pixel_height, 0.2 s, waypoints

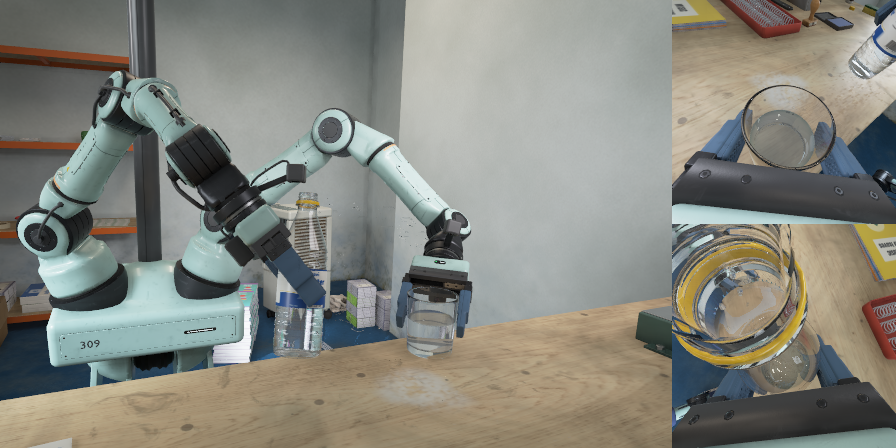R -34 188 584, 63 77 -5, 25 -26 -93, 65. L 155 262 681, -29 51 -81, -94 -2 33, 82. Camera 313, 0 16 99, 100 -3 0

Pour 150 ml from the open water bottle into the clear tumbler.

R270299109524497497493 L429320051500500500492
